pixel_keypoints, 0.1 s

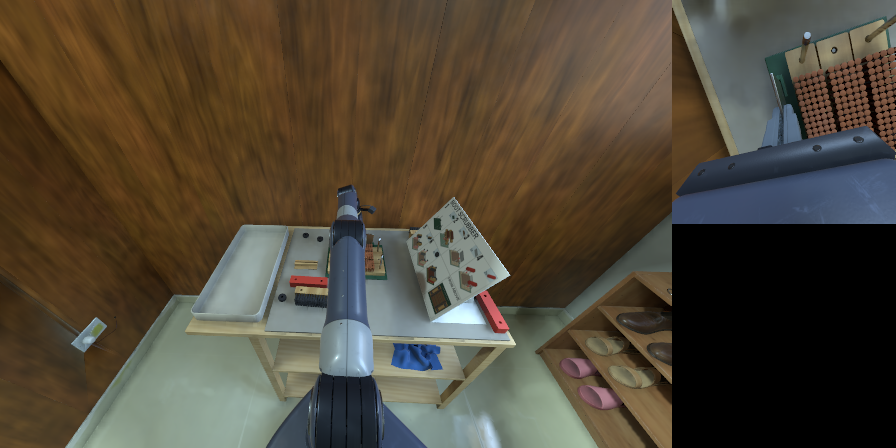R 121 49 1037, 34 76 56, -6 61 -79, 4. Base. Camera 1566, 0 -79 -61

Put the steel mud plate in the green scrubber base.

R519485501526514496526516506 B500500500
